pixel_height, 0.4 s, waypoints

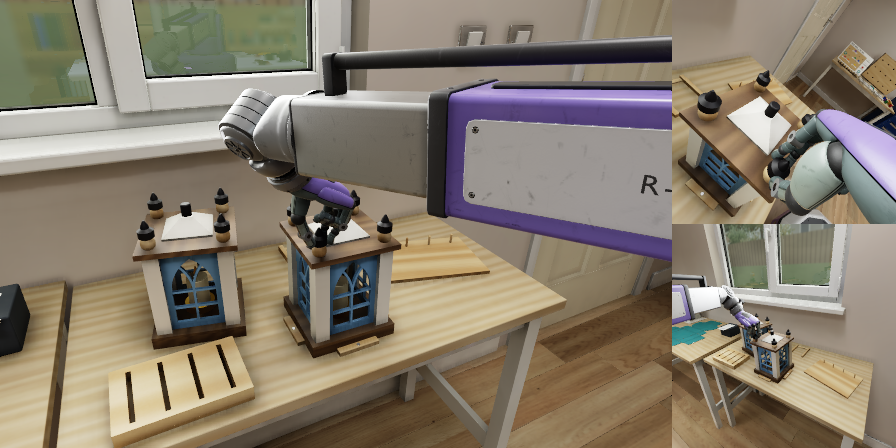R -23 324 605, -5 100 7, 82 0 57, 16, tips 13 31 121, 25 62 123, 7 63 122, -8 29 65, -17 31 57. Base. Camera 550, 0 44 90, 100 -1 0

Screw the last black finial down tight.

R318236227500508500485t510527488i497486496m499488495r500500498l501499502 B500500500
